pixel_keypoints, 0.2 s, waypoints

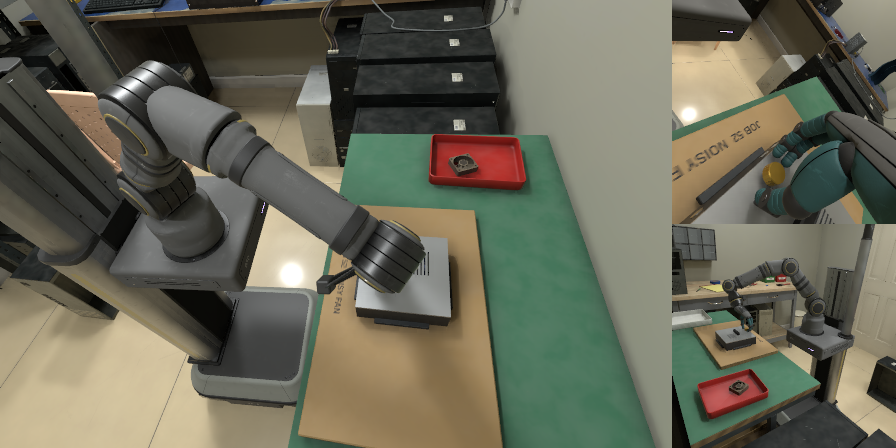R 56 68 571, 12 61 79, -8 -78 62, 33, tips 13 17 105, 20 62 105, 6 62 105. Base. Camera 574, -11 -61 -79

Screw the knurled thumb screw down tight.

R528493500544573503520542499t500500500i499501500m500501500 B500500500
